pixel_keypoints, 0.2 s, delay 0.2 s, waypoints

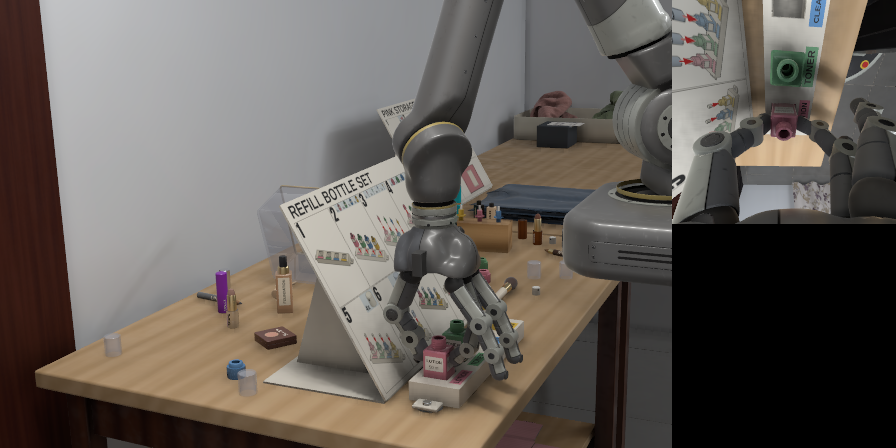R 141 170 1303, 6 97 22, 88 5 -46, 27, tips 0 -27 174, 30 95 176, 0 23 177, -30 94 177. Base. Camera 543, -3 -97 -24

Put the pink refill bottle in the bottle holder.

R599558500585681501619688499t500498500i500500500m500502500r500501499 B501500500
